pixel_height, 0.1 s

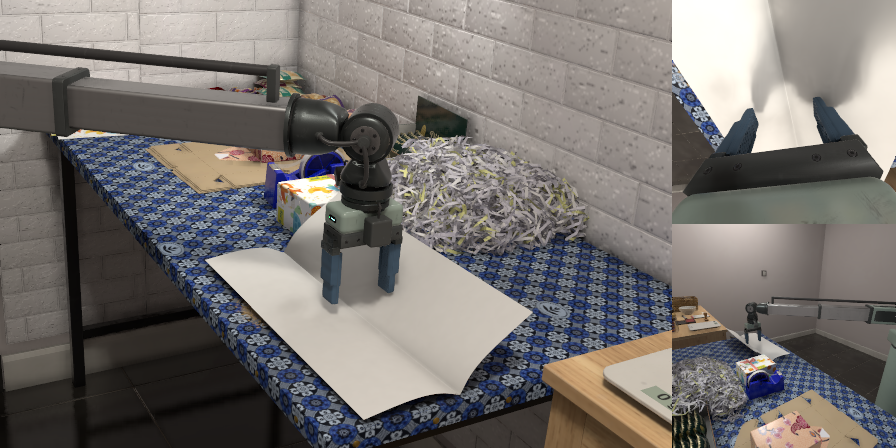R 62 548 1130, 0 100 0, 87 0 49, 78. Camera 597, 2 37 93, 100 -6 0

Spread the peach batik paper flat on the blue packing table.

R359288046500500500460
